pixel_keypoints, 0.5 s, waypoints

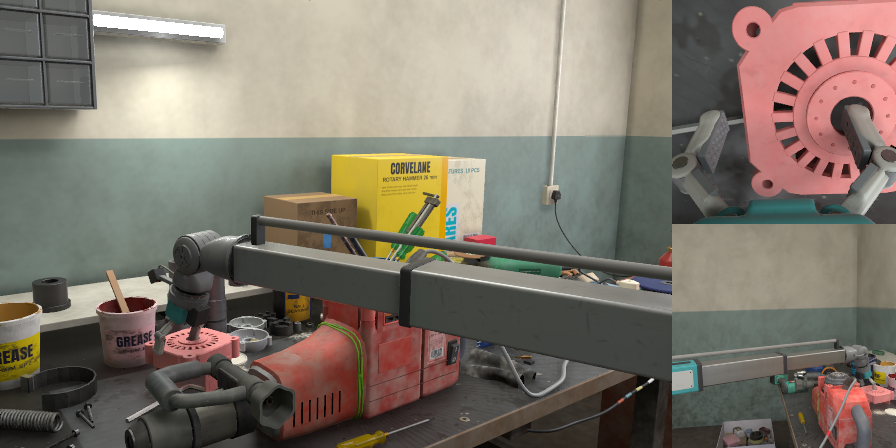R -290 221 1104, -30 89 35, 56 -13 82, 70. Camera 482, 1 -99 -17

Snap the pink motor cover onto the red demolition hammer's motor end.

R354598500329688516350676486
